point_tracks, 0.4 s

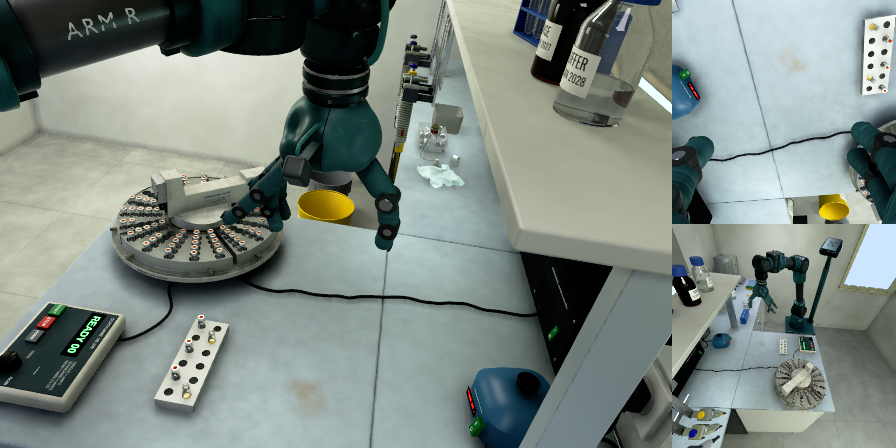R -8 -1 549, -5 80 60, -96 -21 20, 100, tips 0 -62 145, 35 100 132, 12 56 146, -12 56 146, -35 100 132. Camera 1525, 11 -83 -55
0: (332.9, 119.7, 0.478)
1: (382.0, 233.7, 0.537)
2: (275.8, 210.8, 0.561)
3: (0.000, -0.062, 0.145)
4: (0.035, 0.100, 0.132)
5: (0.012, 0.056, 0.146)
6: (-0.012, 0.056, 0.146)
7: (-0.035, 0.100, 0.132)

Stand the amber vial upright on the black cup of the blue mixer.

0: (318.5, 95.2, 0.562)
1: (357.5, 191.6, 0.624)
2: (291.6, 173.9, 0.657)
3: (0.000, -0.051, 0.144)
4: (0.035, 0.103, 0.129)
5: (0.012, 0.038, 0.147)
6: (-0.012, 0.038, 0.147)
7: (-0.035, 0.103, 0.129)
